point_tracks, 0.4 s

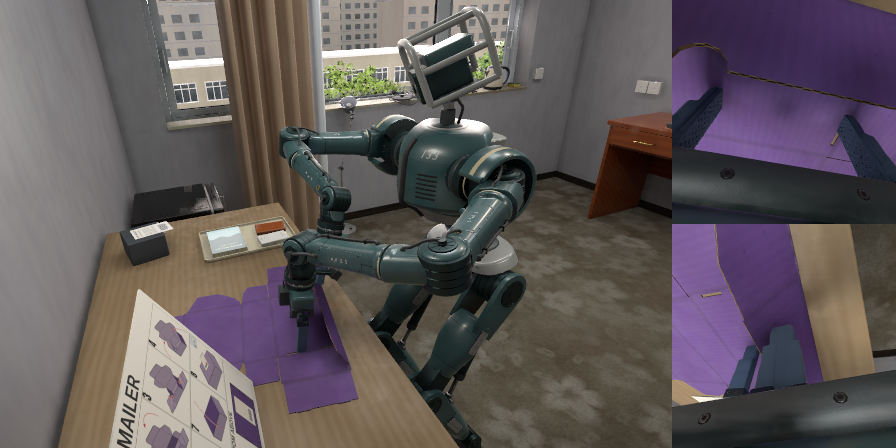R -41 140 1049, -20 96 18, 96 15 25, 0. L -88 240 944, -8 91 41, 23 41 -88, 110. Base. Camera 1437, -4 -90 -43
0: (328.0, 232.7, 1.028)
1: (315.1, 277.6, 1.047)
2: (322.7, 278.5, 1.052)
10: (298.8, 283.3, 0.895)
11: (301.0, 347.3, 0.887)
12: (292.8, 310.8, 1.001)
base: (0.000, 0.000, 0.000)

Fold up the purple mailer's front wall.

0: (319.5, 239.4, 1.040)
1: (306.4, 284.5, 1.050)
2: (314.0, 285.6, 1.055)
10: (299.1, 289.2, 0.901)
11: (301.5, 352.7, 0.893)
12: (293.3, 315.8, 1.008)
